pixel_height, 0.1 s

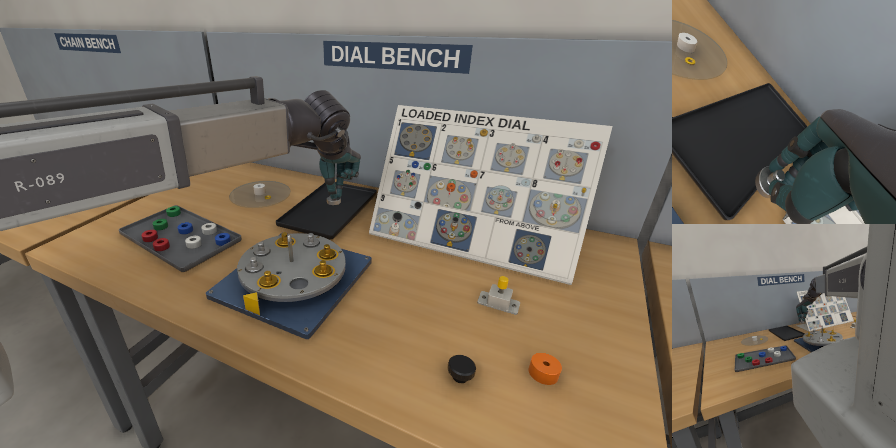R -14 387 819, 0 100 1, 21 -1 98, 0, tips 14 39 121, 24 59 122, 6 50 122, -8 29 64, -17 31 56. Base. Camera 494, -1 50 87, 100 3 0

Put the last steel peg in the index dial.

R327202110499486500500t503512495i498490497m500501500r500500499l501500501 B500500500
